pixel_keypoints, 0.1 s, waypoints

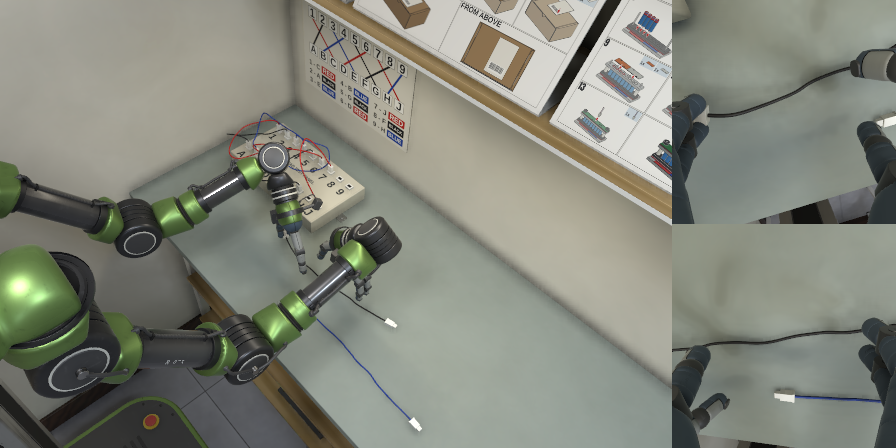R 14 117 1430, -10 57 82, 70 62 -35, 122, tips 0 -70 146, 12 69 147, -12 69 146. L -103 61 1482, 5 75 66, 36 60 -71, 122, tips 0 70 146, 12 -69 147, -12 -69 147. Base. Camera 1218, 0 -65 -76

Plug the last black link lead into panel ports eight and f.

R510531500485545499525600501i500500500m500500500 L442458522464538523434489519t500499500i500501500m500500501 B500500500
